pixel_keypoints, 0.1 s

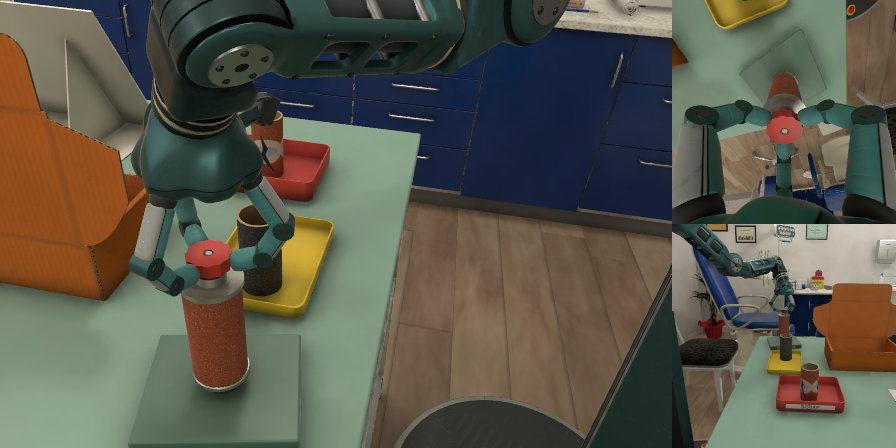R -112 40 478, -5 83 56, 52 50 -70, 33, tips 0 -24 135, 22 13 135, -22 12 135. Base. Camera 1320, 4 -83 -56

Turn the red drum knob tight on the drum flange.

R359380497372545492375585506t500502499i498499499m502499499 B500500500
